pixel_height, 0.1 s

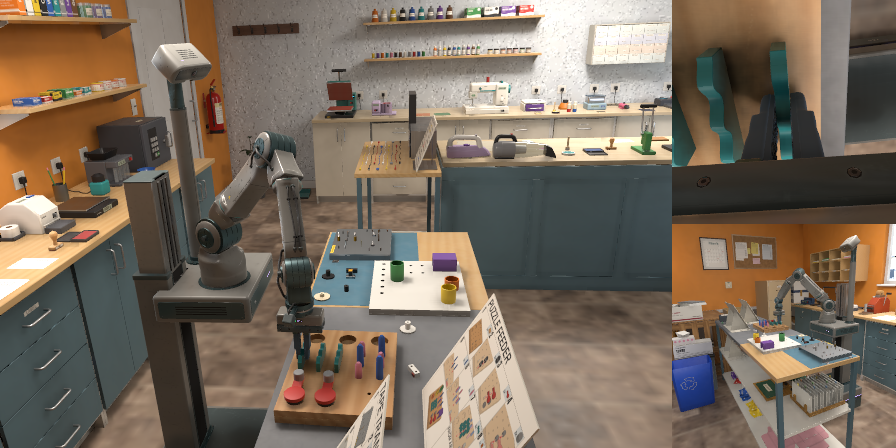R -114 756 1151, 0 100 0, -99 0 13, 9. Base. Camera 814, -1 34 94, 100 4 0

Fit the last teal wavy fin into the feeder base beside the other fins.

R302353056501501500511 B500500500
